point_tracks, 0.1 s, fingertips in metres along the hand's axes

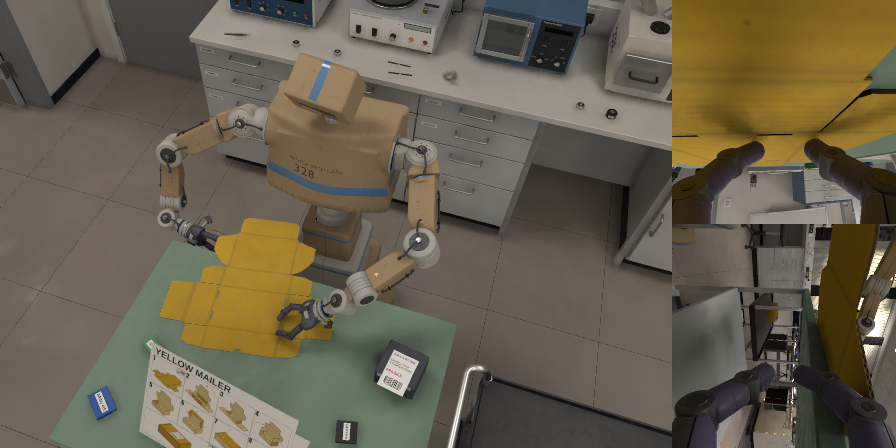R -376 89 2070, 87 44 -20, 9 -56 -82, 14, tips 0 -15 146, 0 15 146. L -166 302 1816, -79 35 50, -4 79 -61, 32, tips 0 25 146, 0 -24 147. Base. Camera 2506, 1 -61 -79
0: (195.9, 233.6, 2.095)
1: (225.3, 251.8, 2.084)
2: (224.7, 246.5, 2.056)
3 thumb: (0.000, -0.015, 0.146)
4 index: (0.000, 0.015, 0.146)
10: (310.5, 312.8, 1.756)
11: (278.7, 331.5, 1.800)
12: (280.3, 316.1, 1.832)
13 thumb: (0.000, 0.025, 0.146)
14 index: (0.000, -0.024, 0.147)
base: (0.000, 0.000, 0.000)

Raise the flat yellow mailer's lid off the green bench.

0: (209.5, 234.7, 2.086)
1: (238.7, 253.5, 2.075)
2: (238.3, 248.3, 2.047)
10: (310.6, 313.8, 1.764)
11: (278.9, 332.4, 1.807)
12: (280.5, 317.0, 1.839)
